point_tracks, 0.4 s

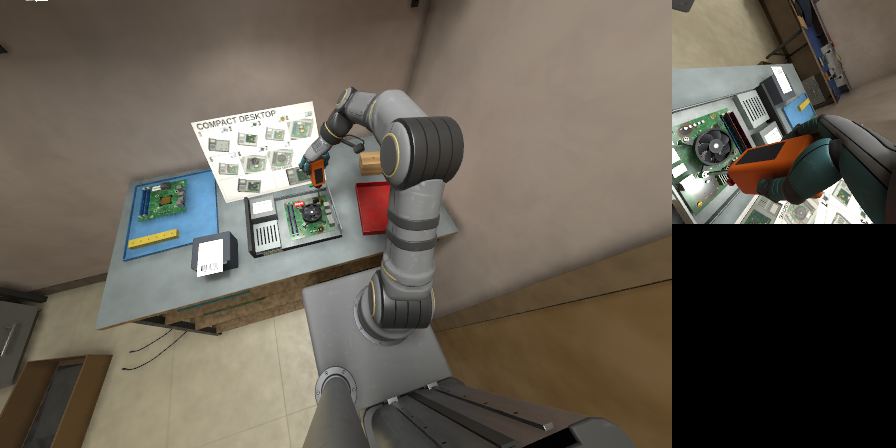R -62 -172 694, -7 32 94, -90 39 -20, 36, tips 15 14 105, 18 63 105, 4 63 105. Base. Camera 744, 0 -50 -86
0: (314.2, 141.8, 0.581)
1: (323.2, 164.4, 0.700)
2: (306.6, 170.7, 0.688)
3: (0.015, 0.014, 0.105)
4: (0.018, 0.063, 0.105)
5: (0.004, 0.063, 0.105)
base: (0.000, 0.000, 0.000)

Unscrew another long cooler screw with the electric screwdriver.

0: (314.5, 143.7, 0.588)
1: (321.2, 166.6, 0.705)
2: (309.2, 171.1, 0.697)
3: (0.015, 0.041, 0.097)
4: (0.018, 0.046, 0.101)
5: (0.004, 0.054, 0.103)
